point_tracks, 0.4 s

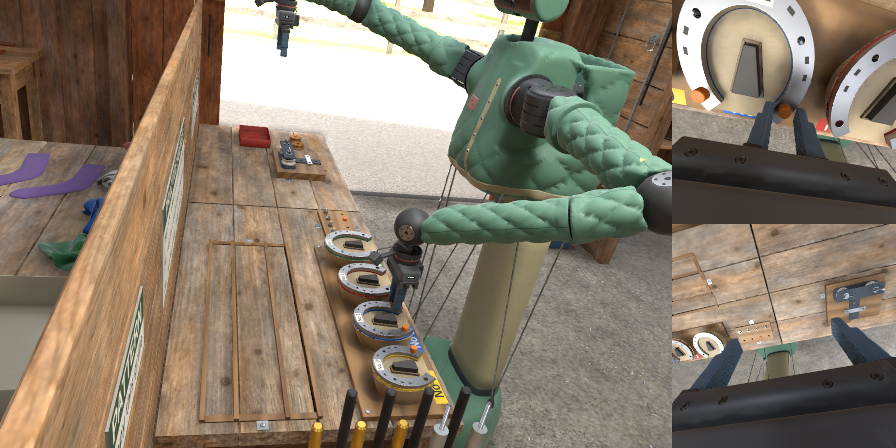R -177 -568 1737, -15 88 45, -19 -47 86, 110. L 146 190 1318, -15 88 45, -18 -47 87, 26. Base. Camera 1664, 15 -88 -44
0: (284.6, 9.1, 1.683)
1: (282.9, 52.1, 1.681)
2: (278.7, 44.7, 1.793)
10: (404.3, 258.6, 1.264)
11: (391.8, 294.7, 1.337)
12: (396.9, 305.7, 1.298)
base: (0.000, 0.000, 0.000)

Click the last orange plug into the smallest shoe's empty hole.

10: (404.9, 250.6, 1.263)
11: (392.3, 287.1, 1.336)
12: (397.4, 297.9, 1.296)
